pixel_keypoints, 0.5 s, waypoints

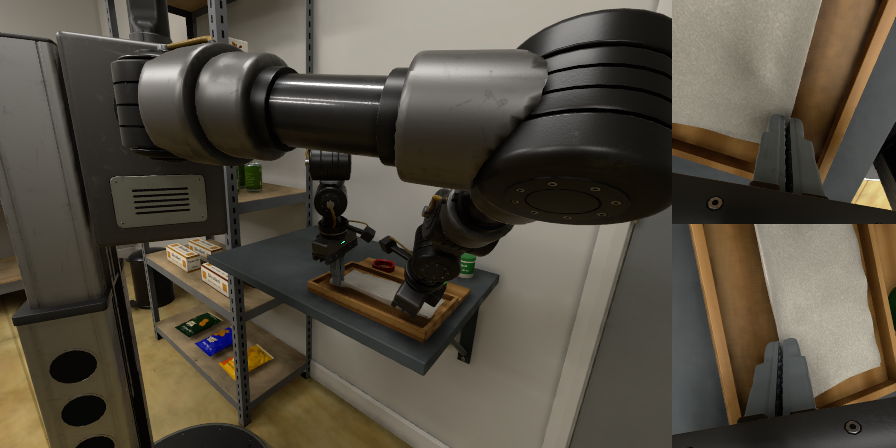R 146 168 653, -5 60 79, 57 -64 52, 2. L 6 134 767, 8 92 39, -63 35 -69, 2. Base. Camera 377, 3 -96 -27

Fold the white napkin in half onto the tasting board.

R583583497566627500570618495 L496517499497587496504579502 B500500500
